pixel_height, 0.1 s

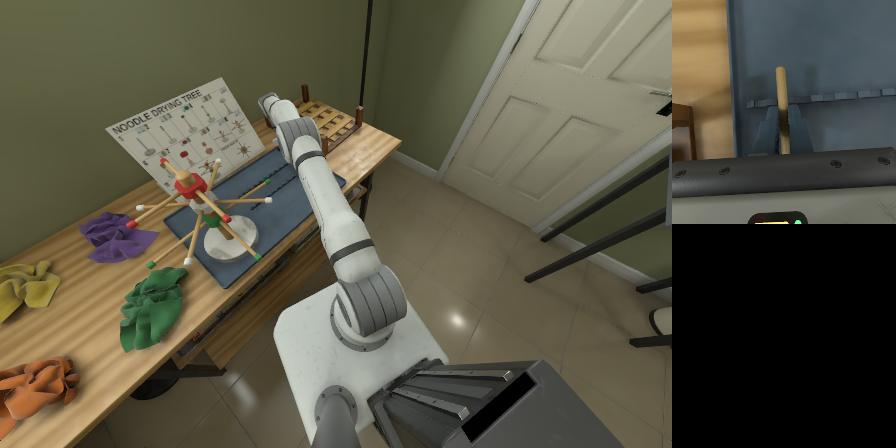R -149 633 728, 40 85 -35, -66 0 -75, 9. Base. Camera 673, 0 84 55, 100 0 0

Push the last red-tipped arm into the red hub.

R294158075500511500498 B500500500
